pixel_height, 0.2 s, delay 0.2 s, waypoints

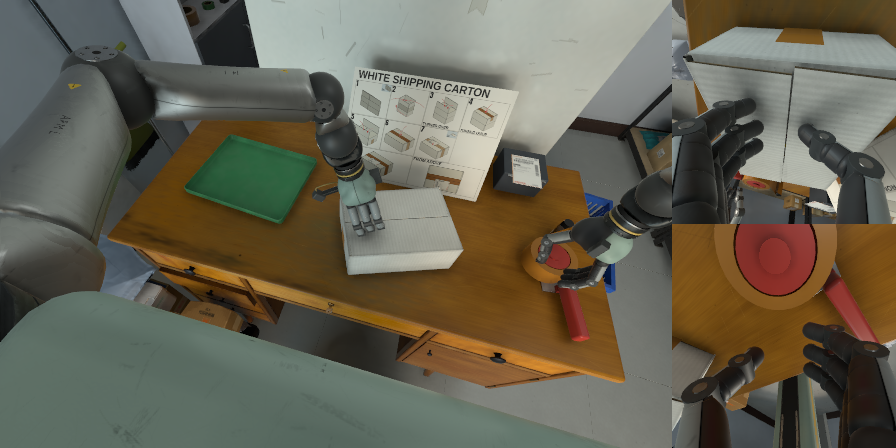R 482 593 267, -21 97 -11, 69 6 -72, 38, tips 0 -29 145, 23 27 147, 0 27 147, -23 27 147. L 79 576 390, 33 93 -12, -4 14 99, 33, tips 0 23 143, 23 -35 146, 0 -28 146, -23 -28 146. Base. Head 15 57. Camera 701, 0 84 54, 100 0 0

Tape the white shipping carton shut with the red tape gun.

R578277097508440491501t500500500i500500500m500500500r500501500 L368217120501500500508t500507502i500504500m500500500r500500500 B500500500 E499500
